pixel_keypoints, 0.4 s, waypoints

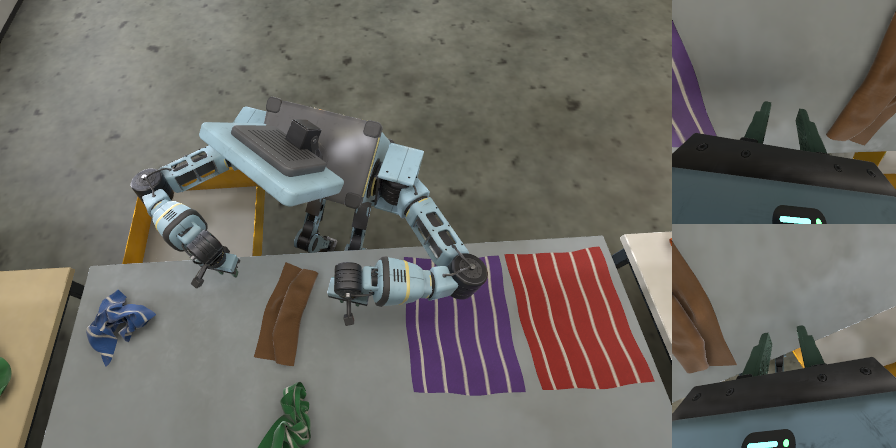R -344 153 1184, 5 44 90, -97 -18 14, 36. L 42 229 1107, 6 44 90, -97 -19 16, 36. Base. Camera 2000, -5 -45 -89

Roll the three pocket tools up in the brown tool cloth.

R415554500431576500418570500 L472641478469650480484657481 B500500500
